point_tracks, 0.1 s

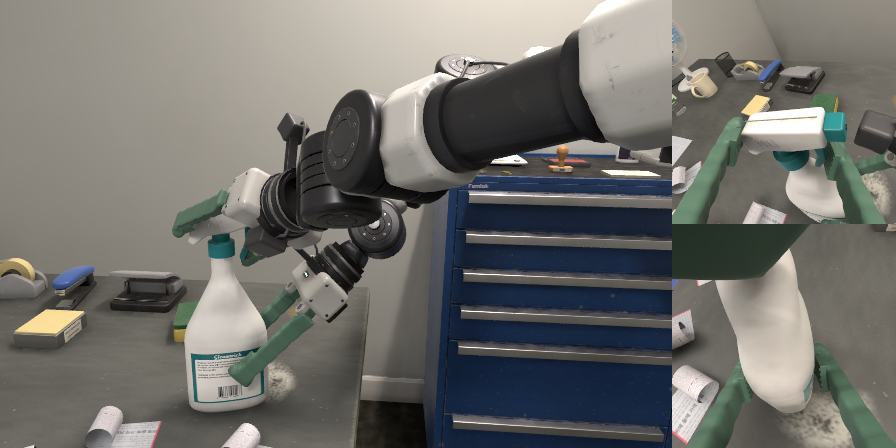R -125 179 748, -73 69 0, -24 -26 94, 55. L -145 17 697, -60 22 77, 78 40 49, 80. Camera 432, 1 -96 -26
0: (306.7, 295.3, 0.748)
1: (243.9, 371.5, 0.713)
2: (239.1, 344.3, 0.783)
10: (267.2, 213.8, 0.605)
11: (252.6, 251.9, 0.721)
12: (181.6, 220.5, 0.672)

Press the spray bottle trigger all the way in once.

0: (306.7, 294.1, 0.748)
1: (243.5, 368.3, 0.717)
2: (239.0, 344.6, 0.779)
10: (270.7, 214.6, 0.606)
11: (269.0, 257.8, 0.732)
12: (172.1, 216.6, 0.667)
